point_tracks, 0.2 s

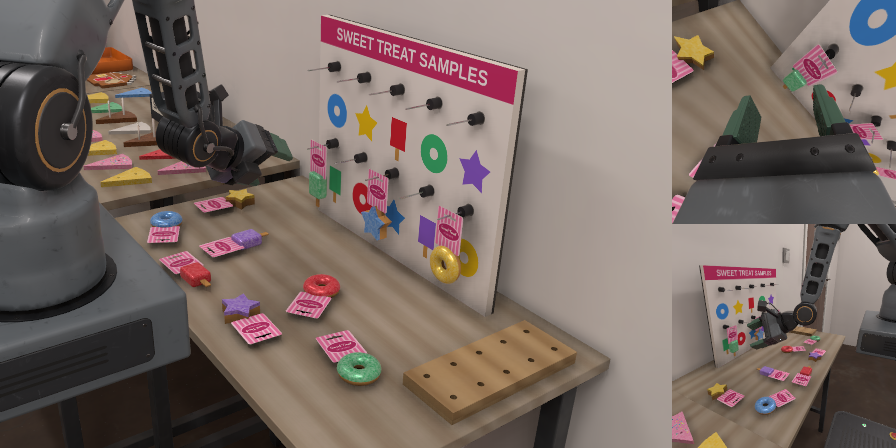R -116 -103 1204, 51 11 85, 76 -52 -39, 66. Camera 571, 3 -90 -43
0: (218.5, 146.7, 1.101)
1: (246.8, 175.3, 1.220)
2: (284.2, 146.8, 1.187)

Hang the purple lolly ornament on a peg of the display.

0: (217.7, 141.9, 1.093)
1: (241.2, 178.8, 1.209)
2: (278.8, 145.9, 1.188)
